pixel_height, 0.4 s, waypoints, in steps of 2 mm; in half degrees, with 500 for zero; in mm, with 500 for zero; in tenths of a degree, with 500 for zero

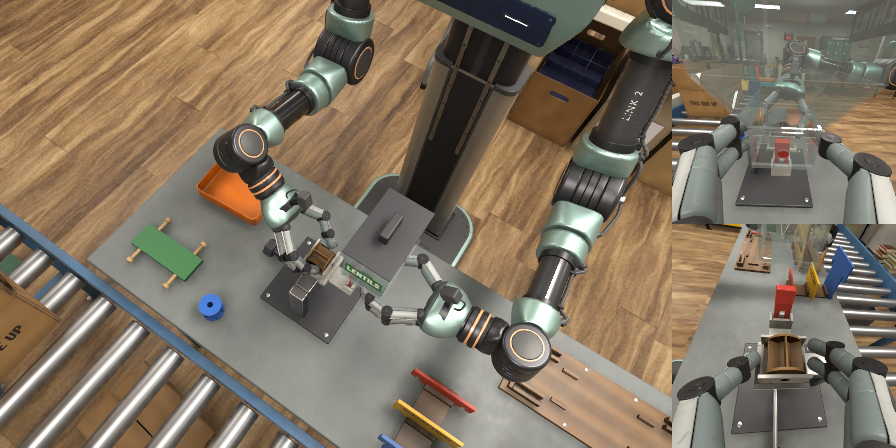R 8 781 346, 58 63 -52, -55 -17 -82, 52, tips 0 -35 145, 12 34 147, -12 34 147. L 107 703 278, -82 14 55, 56 0 83, 55, tips 0 36 145, 12 -36 147, -12 -36 147. Base. Camera 1725, 4 88 46, 100 -5 0

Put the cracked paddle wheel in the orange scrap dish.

R318253473500500500487t500508500i500493500m500493500 L380274511500500500485t500477494i500519497m500519497 B500500500
